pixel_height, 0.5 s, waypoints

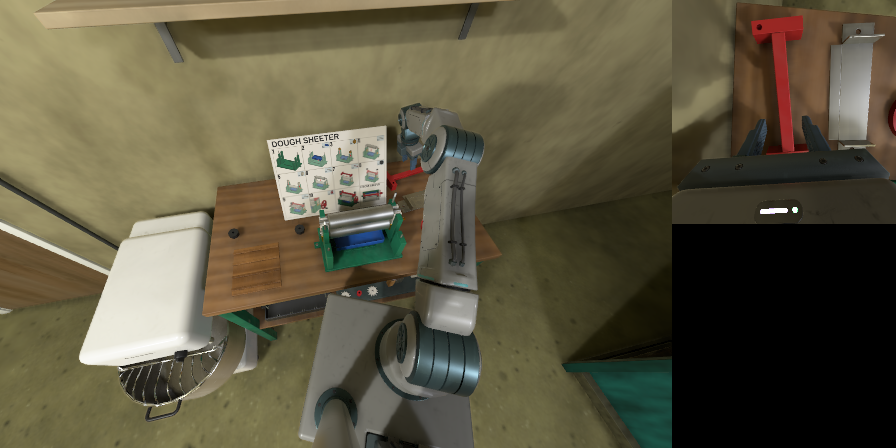R 306 640 737, 24 97 10, 38 0 -93, 50. Base. Head 11 56. Camera 734, 0 83 55, 100 0 0

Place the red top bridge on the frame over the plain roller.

R412171031501500500500 B500500500
